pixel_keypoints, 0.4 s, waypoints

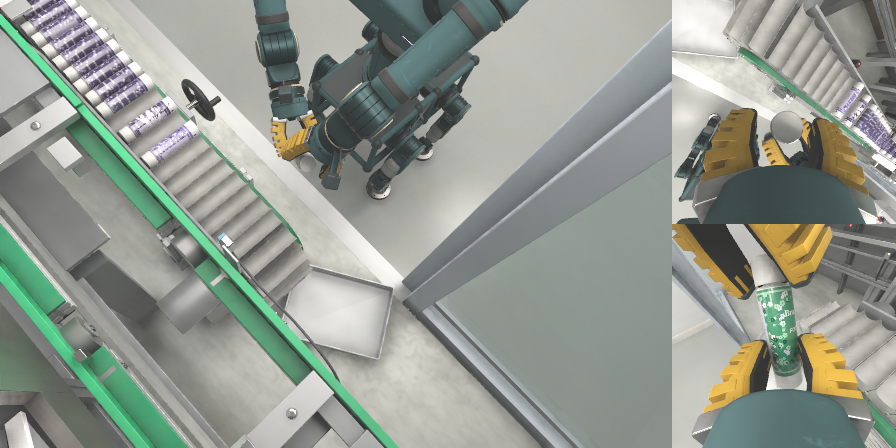R -73 -144 1039, 19 97 17, -96 22 -18, 31. L -50 -115 971, -50 30 82, -83 -42 -35, 54. Camera 1359, 10 -32 -94

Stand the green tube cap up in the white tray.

R449297500473385499450392500 L503359519455389517486415515
